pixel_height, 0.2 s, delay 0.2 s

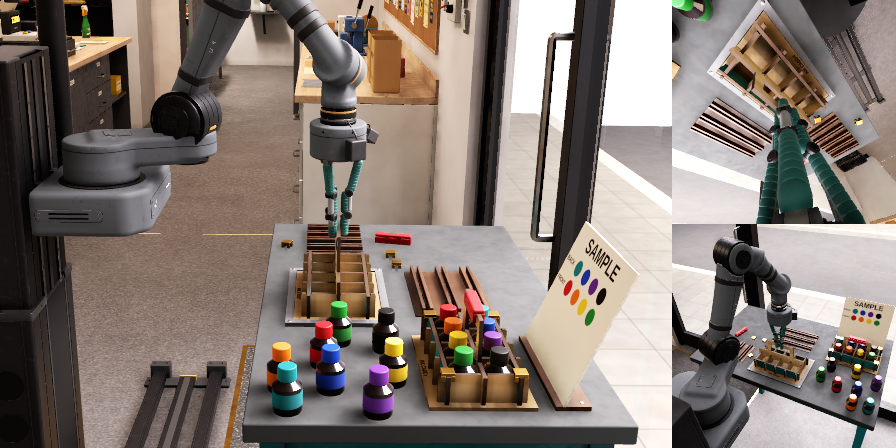R 10 484 1510, 0 100 3, -100 0 -1, 11. Base. Camera 620, 1 30 95, 100 -2 0

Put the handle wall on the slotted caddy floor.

R335229134500500500489 B500500500
